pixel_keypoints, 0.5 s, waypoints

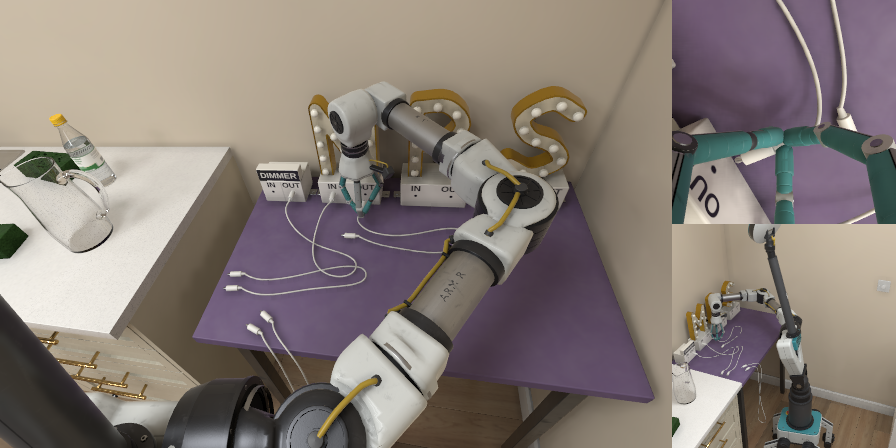R 69 -32 923, 13 63 76, -90 40 -18, 1, tips 0 -6 198, 4 3 198, -8 5 199. Base. Camera 696, -13 -68 -72

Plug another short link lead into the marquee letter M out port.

R523419519532467517522474515t500513495i485491492m520488491 B500500500
